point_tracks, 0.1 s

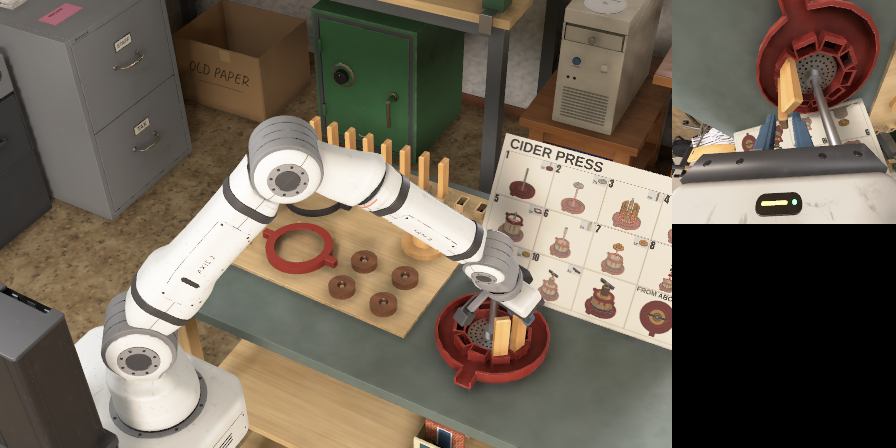R 321 156 1610, 38 47 79, -66 -46 59, 23. Base. Camera 1303, -5 -76 -65
0: (503.2, 283.5, 1.514)
1: (529.1, 318.9, 1.597)
2: (510.0, 306.1, 1.622)
base: (0.000, 0.000, 0.000)

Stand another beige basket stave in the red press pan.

0: (503.9, 275.0, 1.502)
1: (530.0, 311.1, 1.585)
2: (510.8, 298.2, 1.610)
